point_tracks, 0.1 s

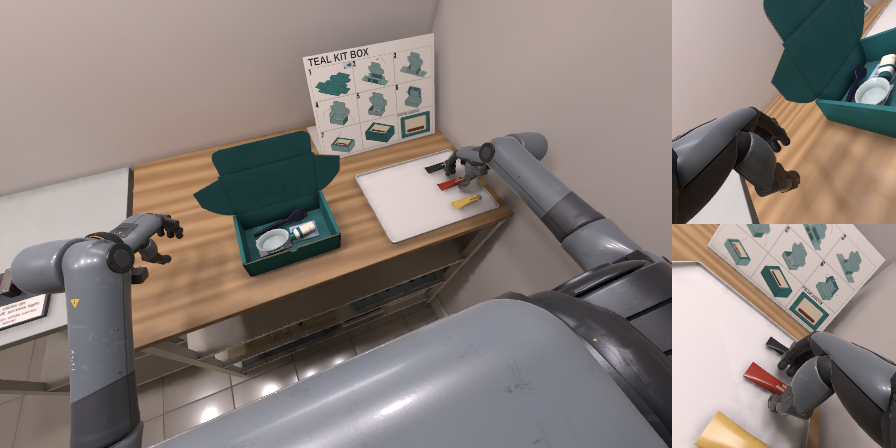R 363 -140 825, -1 54 84, -36 -79 50, 39, tips 17 19 124, 26 74 124, 6 75 125, -13 40 66. L -369 48 608, 0 42 91, -8 91 -42, 40, tips 17 -19 123, 26 -75 125, 6 -75 124, -15 -75 121. Base. Camera 1497, 0 -55 -84
0: (472.7, 145.5, 0.723)
1: (461.3, 183.5, 0.810)
2: (449.8, 169.6, 0.839)
3: (0.017, 0.019, 0.124)
4: (0.026, 0.074, 0.124)
5: (0.006, 0.075, 0.125)
6: (-0.013, 0.040, 0.066)
10: (132.4, 221.9, 0.499)
11: (164.2, 257.6, 0.595)
12: (173.1, 232.3, 0.620)
13: (0.017, -0.019, 0.123)
14: (0.026, -0.075, 0.125)
15: (0.006, -0.075, 0.124)
16: (-0.015, -0.075, 0.121)
base: (0.000, 0.000, 0.000)

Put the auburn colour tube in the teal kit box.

0: (471.9, 147.1, 0.728)
1: (460.6, 184.5, 0.815)
2: (449.0, 170.7, 0.844)
6: (-0.013, 0.040, 0.067)
10: (132.4, 222.0, 0.499)
11: (164.2, 257.6, 0.595)
12: (173.1, 232.3, 0.620)
